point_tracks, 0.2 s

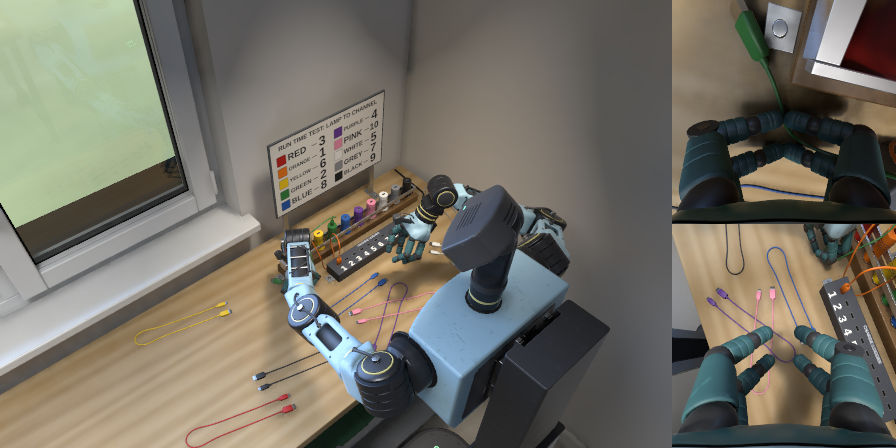R 169 82 1521, -46 74 49, -34 -65 67, 21, tips 18 -19 131, 19 19 131, -19 18 131, -19 -19 131. L -101 202 1651, 1 71 70, 62 -56 56, 0, tips 19 7 109, 19 -8 110, -19 -6 109, -19 6 109. Base. Camera 1294, -2 -71 -70
0: (420.3, 220.3, 1.463)
1: (400.1, 258.5, 1.507)
2: (393.8, 248.0, 1.535)
3: (0.018, -0.019, 0.131)
4: (0.019, 0.019, 0.131)
5: (-0.019, 0.018, 0.131)
6: (-0.019, -0.019, 0.131)
10: (298.8, 264.6, 1.567)
11: (303.1, 289.3, 1.657)
12: (298.7, 293.5, 1.646)
13: (0.019, 0.007, 0.109)
14: (0.019, -0.008, 0.110)
15: (-0.019, -0.006, 0.109)
16: (-0.019, 0.006, 0.109)
base: (0.000, 0.000, 0.000)

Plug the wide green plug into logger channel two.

0: (420.1, 220.2, 1.463)
1: (399.9, 258.4, 1.508)
2: (393.6, 247.9, 1.536)
3: (0.018, -0.019, 0.132)
4: (0.019, 0.018, 0.131)
5: (-0.019, 0.019, 0.131)
10: (298.6, 265.5, 1.570)
11: (303.0, 290.3, 1.659)
12: (298.6, 294.5, 1.648)
13: (0.019, 0.006, 0.109)
14: (0.019, -0.007, 0.109)
15: (-0.019, -0.001, 0.109)
16: (-0.019, 0.001, 0.109)
